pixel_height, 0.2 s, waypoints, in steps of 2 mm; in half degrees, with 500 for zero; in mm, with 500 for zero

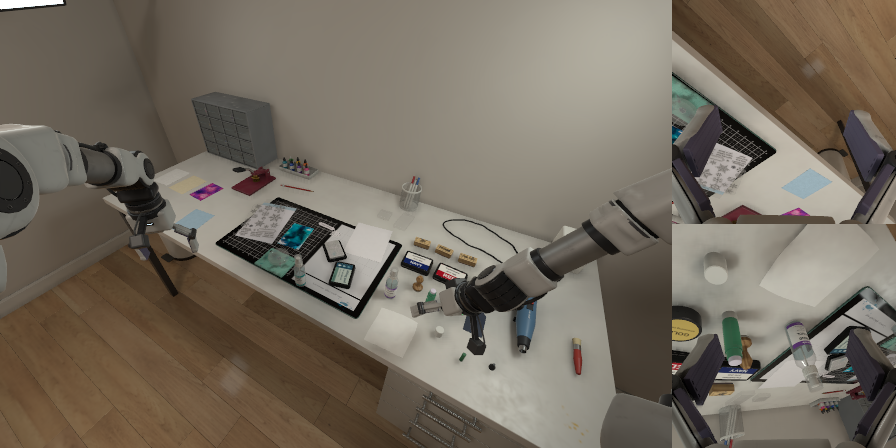R 237 611 394, -30 89 34, -95 -25 -19, 96. L -388 474 462, 0 100 0, -97 0 -24, 96. Camera 1476, 0 64 77, 100 0 0

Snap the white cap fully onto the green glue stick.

R425311425494495509500 L171252501500500500500
